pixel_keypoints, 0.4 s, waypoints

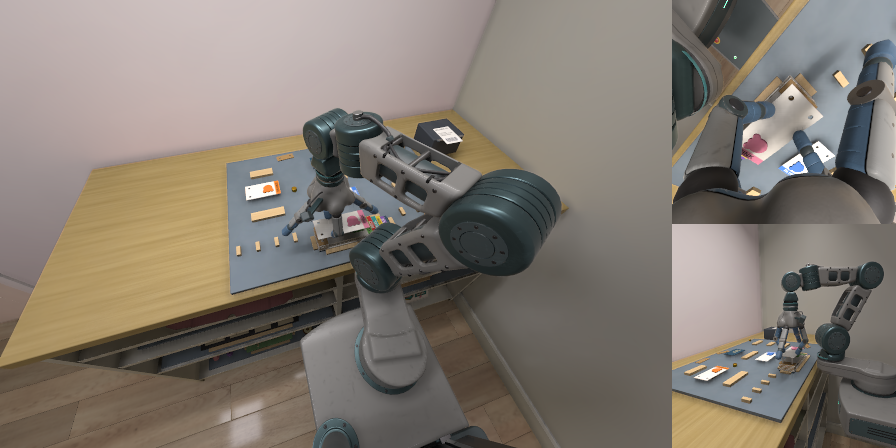R -12 -2 623, 0 60 80, -29 -77 57, 42, tips 0 -29 158, 120 0 142, 0 32 158, -121 0 141. Base. Head -17 53. Camera 1545, 0 -60 -80

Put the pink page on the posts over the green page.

R494453509497510515491490501t500502499i500500500m500497499r499500500 B500500500
